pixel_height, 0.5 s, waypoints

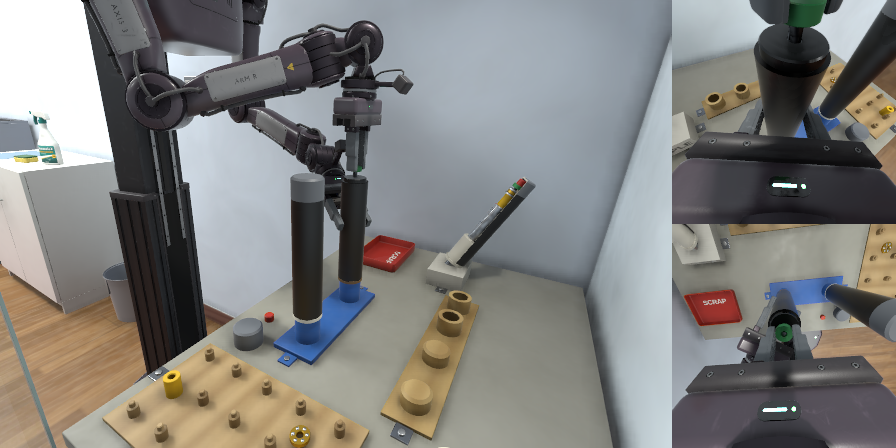R 43 111 658, 0 100 0, -52 0 -85, 23. L 42 231 657, 35 49 -80, -92 0 -40, 53. Base. Camera 420, 1 34 94, 100 -3 0

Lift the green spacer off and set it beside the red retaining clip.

R323149335493500488477 L352221187502500501490 B500500500
